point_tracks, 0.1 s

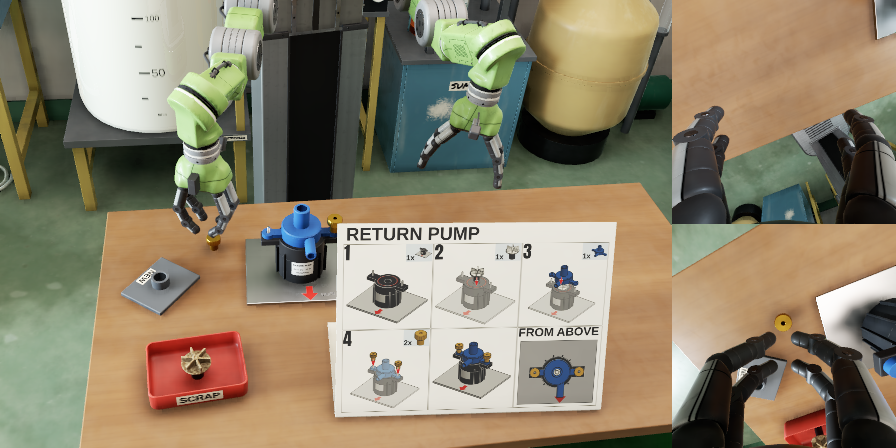R -232 -3 1345, -5 76 65, 97 19 -15, 15, tips 18 -16 147, 18 16 146, -18 16 147, -18 -16 147. L 241 -109 1439, -15 78 60, -96 -27 11, 126, tips 18 74 147, 18 -74 147, -18 -74 147, -18 74 147. Base. Camera 1833, 5 -75 -65
0: (202.4, 167.7, 1.267)
1: (197.4, 219.4, 1.348)
2: (215.9, 223.2, 1.343)
3: (0.018, -0.016, 0.147)
4: (0.018, 0.016, 0.146)
5: (-0.018, 0.016, 0.147)
6: (-0.018, -0.016, 0.147)
10: (476.5, 112.2, 1.366)
11: (423.4, 156.7, 1.447)
12: (497.3, 176.4, 1.431)
13: (0.018, 0.074, 0.147)
14: (0.018, -0.074, 0.147)
15: (-0.018, -0.074, 0.147)
16: (-0.018, 0.074, 0.147)
base: (0.000, 0.000, 0.000)

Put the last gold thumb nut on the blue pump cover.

0: (205.4, 171.9, 1.289)
1: (200.3, 222.5, 1.370)
2: (218.7, 226.2, 1.365)
10: (476.5, 112.1, 1.367)
11: (423.4, 156.6, 1.447)
12: (497.2, 176.2, 1.431)
